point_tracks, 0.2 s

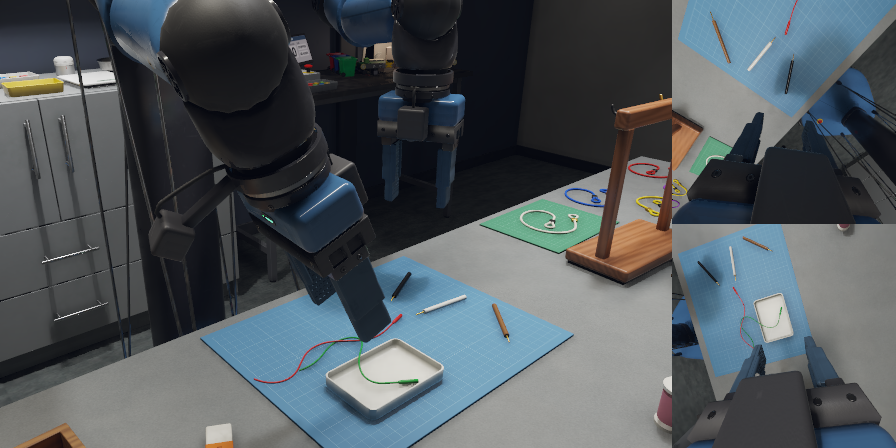R 8 63 483, 33 75 57, 56 32 -76, 57. L 103 -40 755, 0 92 38, -92 -15 37, 56. Base. Camera 1169, 0 -92 -39
0: (289.1, 183.6, 0.415)
1: (319.2, 281.5, 0.512)
2: (373.7, 321.8, 0.454)
10: (421.0, 96.3, 0.709)
11: (387.6, 187.6, 0.769)
12: (445.9, 195.3, 0.741)
base: (0.000, 0.000, 0.000)

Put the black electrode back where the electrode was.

done
